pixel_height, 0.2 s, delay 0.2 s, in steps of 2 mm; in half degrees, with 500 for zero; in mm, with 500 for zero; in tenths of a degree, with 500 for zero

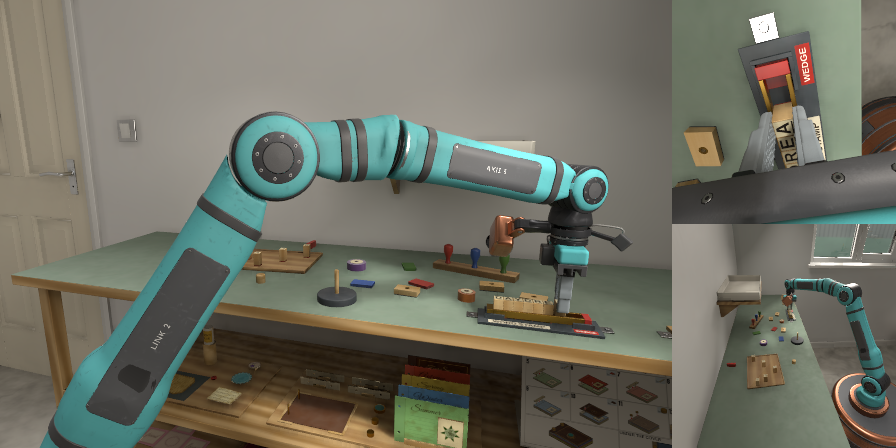R 432 317 770, 0 100 0, -31 0 -95, 19. Base. Camera 1163, 0 20 98, 100 1 0

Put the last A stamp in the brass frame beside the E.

R561305421500500500481 B500500500
